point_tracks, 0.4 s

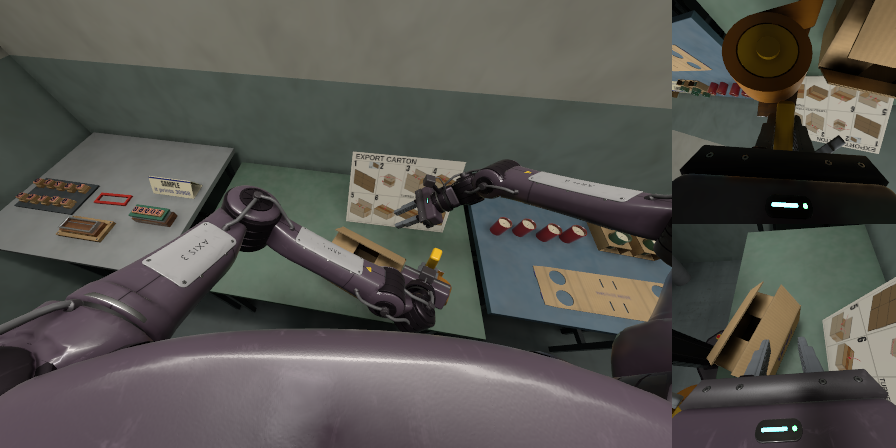R 198 -17 704, -69 35 63, 8 -84 54, 39. L 255 125 620, 49 -25 83, -85 -37 39, 22. Base. Camera 845, 0 -54 -84
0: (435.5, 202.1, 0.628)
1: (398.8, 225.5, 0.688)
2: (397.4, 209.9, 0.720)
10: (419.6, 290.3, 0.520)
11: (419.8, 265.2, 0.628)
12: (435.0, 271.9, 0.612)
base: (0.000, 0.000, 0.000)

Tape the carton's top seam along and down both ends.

0: (401.2, 217.6, 0.641)
1: (369.8, 249.3, 0.679)
2: (365.2, 218.8, 0.738)
10: (419.2, 290.9, 0.519)
11: (423.6, 267.4, 0.622)
12: (431.0, 270.6, 0.614)
